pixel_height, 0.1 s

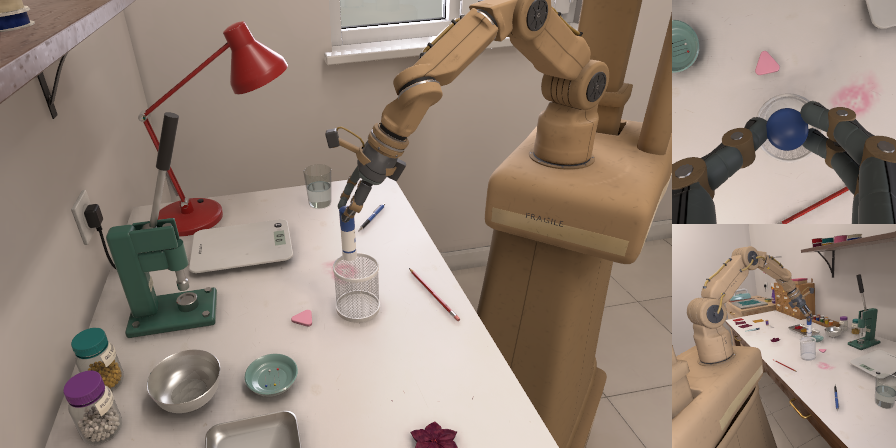R -6 418 741, -49 87 4, 7 0 100, 18, tips 0 -16 122, 10 17 123, -10 17 123. Camera 631, -3 51 86, 100 6 0

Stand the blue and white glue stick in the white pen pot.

R347214202500501501486t500509497i500493498m500493498
